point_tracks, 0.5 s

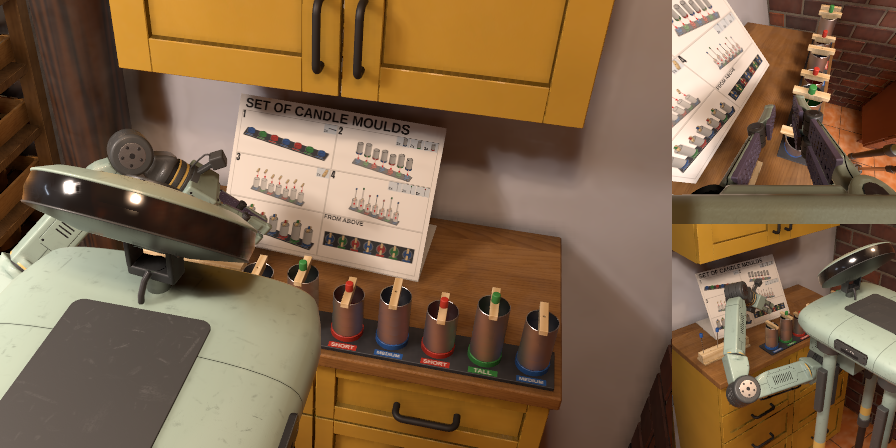R -138 1 1363, 78 47 42, 7 60 -79, 22. Camera 1017, 3 -80 -60
0: (196.0, 189.6, 1.313)
1: (255.4, 216.1, 1.380)
2: (255.0, 230.8, 1.347)

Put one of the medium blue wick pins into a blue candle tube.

0: (145.1, 174.1, 1.372)
1: (203.8, 198.7, 1.444)
2: (203.3, 212.5, 1.411)
